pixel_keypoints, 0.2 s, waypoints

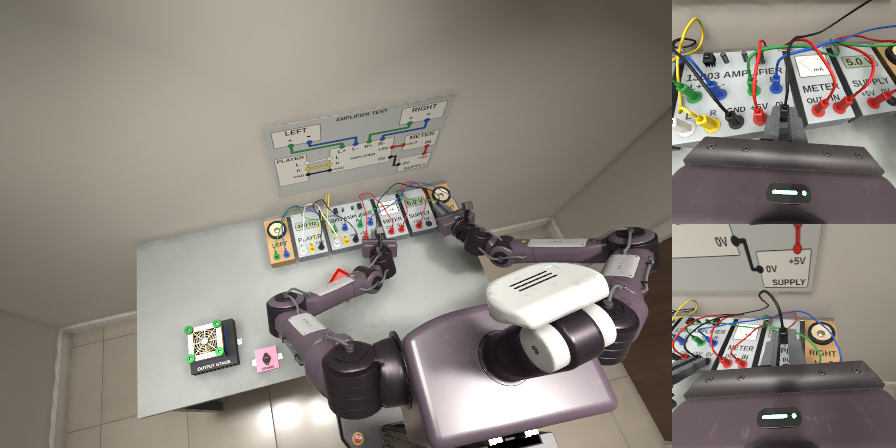R 341 -58 1263, -33 -52 79, 93 -34 17, 11. L 140 39 1325, -1 -41 91, 100 -1 1, 11. Base. Camera 2067, 0 -45 -89

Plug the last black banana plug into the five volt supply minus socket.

R622501500598474501604471500 L542542509541518509535518509 B500500500
